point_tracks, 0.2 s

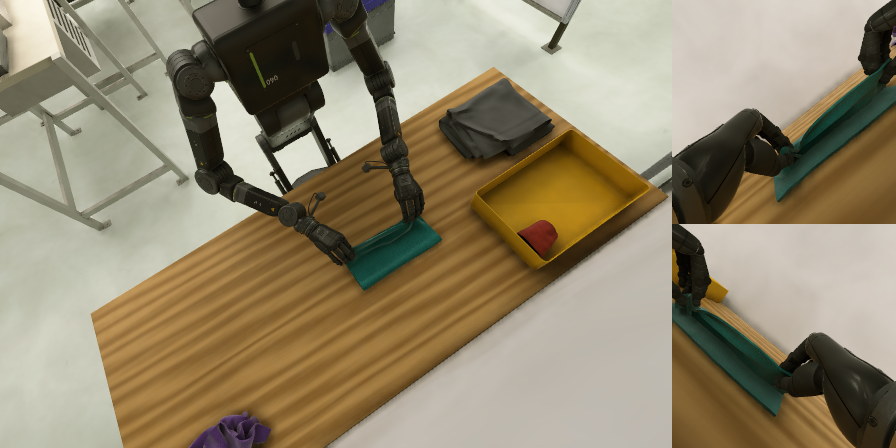R 46 95 989, 63 64 44, 49 12 -86, 0, tips 13 37 126, 19 52 126, 5 50 126, -12 47 122, -28 49 109. L 227 -19 1012, 23 89 39, -6 -38 92, 0, tips 14 -36 125, 21 -52 126, 5 -52 126, -13 -47 122, -28 -49 110. Base. Camera 1786, -14 -40 -91
0: (325.3, 229.1, 0.936)
1: (348.2, 252.8, 0.997)
2: (351.6, 254.1, 0.980)
3: (0.013, 0.037, 0.126)
4: (0.019, 0.052, 0.126)
5: (0.005, 0.050, 0.126)
6: (-0.012, 0.047, 0.122)
7: (-0.028, 0.049, 0.109)
10: (400.4, 181.7, 0.966)
11: (405.1, 215.9, 1.021)
12: (406.9, 218.2, 1.003)
13: (0.014, -0.036, 0.125)
14: (0.021, -0.052, 0.126)
15: (0.005, -0.052, 0.126)
16: (-0.013, -0.047, 0.122)
17: (-0.028, -0.049, 0.110)
base: (0.000, 0.000, 0.000)

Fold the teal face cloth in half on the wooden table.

0: (324.9, 229.7, 0.936)
1: (347.7, 253.4, 0.998)
2: (351.0, 254.7, 0.980)
3: (0.019, 0.069, 0.112)
4: (0.020, 0.035, 0.118)
5: (0.005, 0.043, 0.122)
6: (-0.012, 0.048, 0.122)
10: (400.8, 181.8, 0.966)
11: (405.8, 215.9, 1.023)
12: (407.5, 218.2, 1.004)
13: (0.018, -0.065, 0.113)
14: (0.019, -0.035, 0.118)
15: (0.004, -0.044, 0.121)
